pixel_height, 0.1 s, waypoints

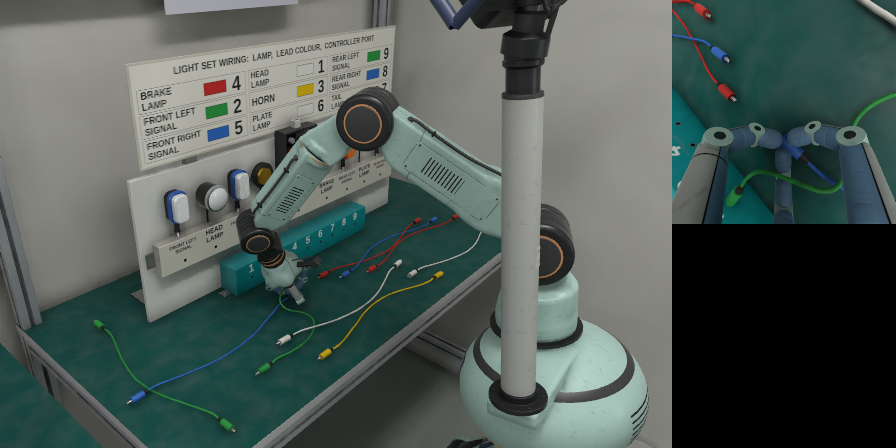R -76 761 1159, 32 86 40, -53 51 -68, 10, tips 0 -11 132, 12 6 132, -12 6 133. Base. Camera 774, 1 44 90, 100 -2 0

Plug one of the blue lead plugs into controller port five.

R302287022501499500490t500503498i494497497m507497496 B500500500
